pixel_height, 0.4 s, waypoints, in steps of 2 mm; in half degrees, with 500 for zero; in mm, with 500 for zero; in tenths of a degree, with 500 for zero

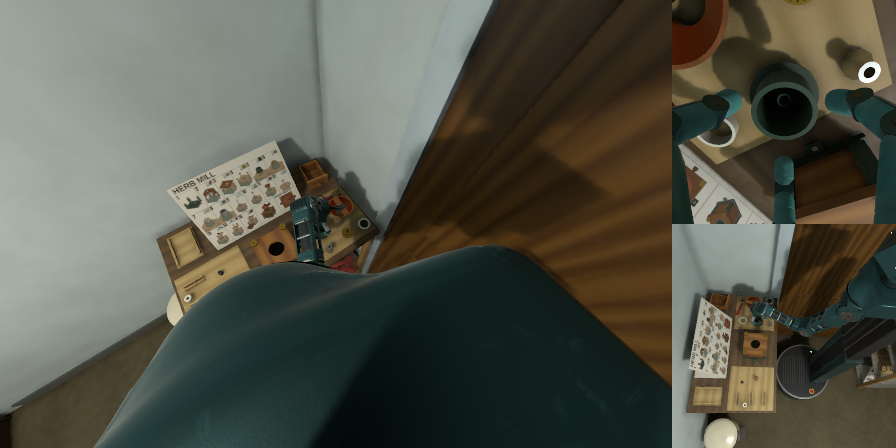R -67 814 410, 0 100 0, -42 0 -91, 77, tips 0 -47 152, 40 23 152, -40 23 152. Base. Camera 1702, 0 89 45, 100 0 0

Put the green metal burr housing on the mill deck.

R319226428501501501501t500500500i500500500m500500500 B500500500
